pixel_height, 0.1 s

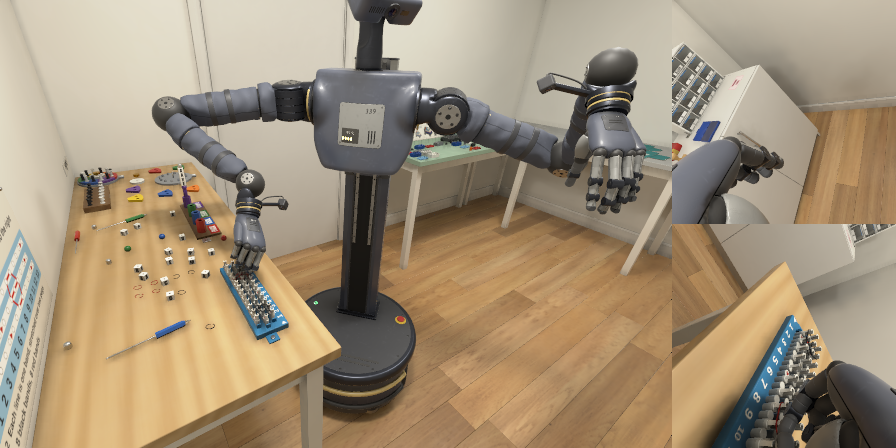R -216 487 665, -37 90 -23, 54 0 -84, 0, tips 17 42 107, 19 52 109, 6 44 68, -10 42 60, -21 40 54. L 449 210 547, 0 100 0, 25 0 97, 96, tips 15 12 123, 21 -106 124, 4 -106 125, -13 -107 122, -28 -104 102. Base. Camera 530, 1 47 89, 100 -3 0

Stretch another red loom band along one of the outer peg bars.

R242270041500500500501t501504498i501495497m500500500r500500500l501500500 L581191320 B500500500
